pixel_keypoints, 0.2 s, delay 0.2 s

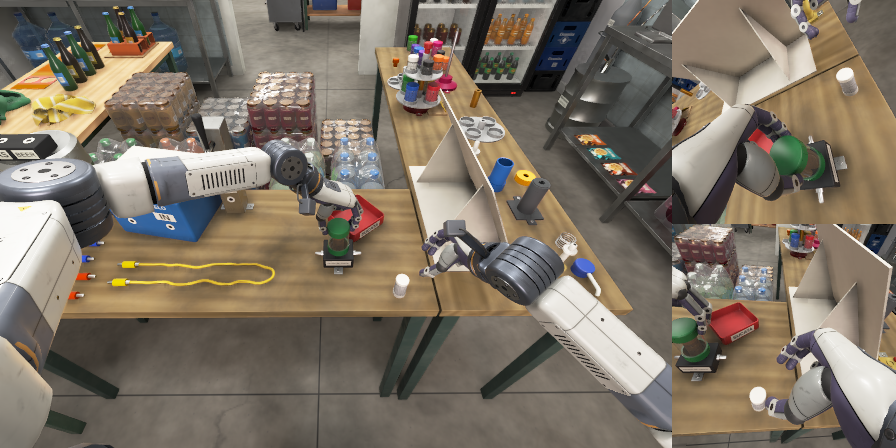R 186 72 636, -47 46 75, 35 -69 64, 46, tips 15 16 124, 24 77 125, 6 77 125, -10 40 66, -21 39 60. L 6 7 729, -1 68 74, -95 22 -21, 46, tips 15 -16 124, 24 -77 126, 6 -77 125, -10 -42 57, -22 -41 51. Base. Head 10 48. Camera 662, 0 -68 -74

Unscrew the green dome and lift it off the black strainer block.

R637513500588569503593536497t500500500m500500500r500500500l501500501 L502445498494512490508493507t500488499i499508499m500507499r499500499l500500501 B500500500
